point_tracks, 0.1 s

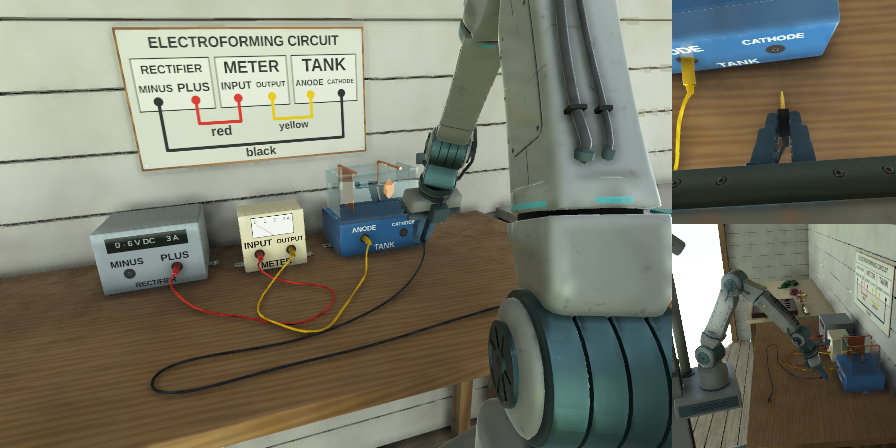R 187 25 828, -6 72 69, 97 -12 22, 11. Base. Camera 347, -5 -95 -31
0: (433.1, 191.6, 0.745)
1: (413.4, 235.1, 0.824)
2: (426.3, 233.3, 0.831)
base: (0.000, 0.000, 0.000)

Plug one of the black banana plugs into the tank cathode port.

0: (429.3, 195.3, 0.761)
1: (411.6, 237.3, 0.841)
2: (419.7, 236.1, 0.846)
